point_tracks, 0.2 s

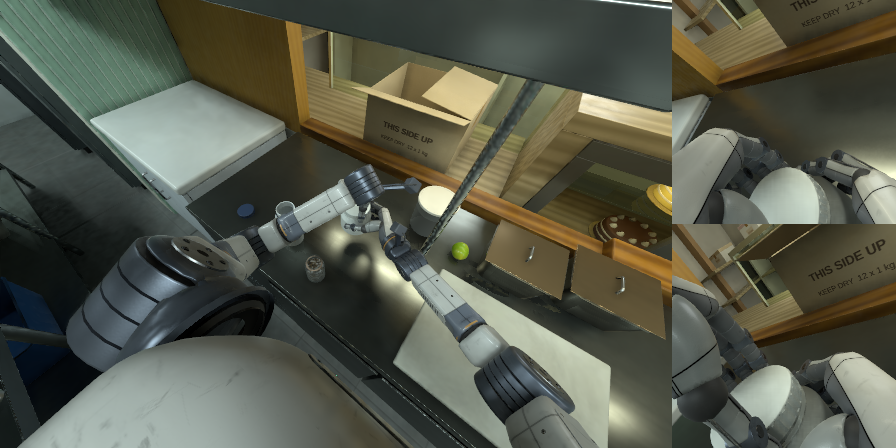R 59 -27 663, -83 -18 53, 48 -73 49, 80, tips 15 2 124, 21 96 125, 4 96 125, -13 96 122, -28 92 108. L 65 -49 630, 1 56 83, 4 83 -56, 67, tips 16 -8 125, 21 -89 126, 3 -91 125, -13 -86 121, -28 -87 109. Head 37 54. Camera 650, 0 -58 -81
0: (394.0, 221.3, 0.599)
1: (347.2, 226.4, 0.638)
2: (361.8, 202.6, 0.687)
3: (0.015, 0.002, 0.124)
4: (0.021, 0.096, 0.125)
5: (0.004, 0.096, 0.125)
6: (-0.013, 0.096, 0.122)
7: (-0.028, 0.092, 0.108)
10: (361.6, 174.1, 0.531)
11: (359.6, 218.3, 0.606)
12: (356.5, 193.9, 0.655)
13: (0.016, -0.008, 0.125)
14: (0.021, -0.089, 0.126)
15: (0.003, -0.091, 0.125)
16: (-0.013, -0.086, 0.121)
17: (-0.028, -0.087, 0.109)
head: (0.650, 0.950)

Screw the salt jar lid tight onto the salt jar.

0: (394.1, 221.3, 0.598)
1: (348.4, 224.4, 0.640)
2: (360.9, 204.0, 0.682)
3: (0.022, 0.065, 0.105)
4: (0.020, 0.054, 0.121)
5: (0.005, 0.074, 0.123)
6: (-0.013, 0.085, 0.123)
7: (-0.028, 0.092, 0.109)
10: (361.2, 174.0, 0.531)
11: (355.1, 215.8, 0.611)
12: (359.9, 196.1, 0.650)
13: (0.021, -0.069, 0.101)
14: (0.020, -0.053, 0.119)
15: (0.004, -0.068, 0.121)
16: (-0.012, -0.076, 0.120)
17: (-0.028, -0.086, 0.109)
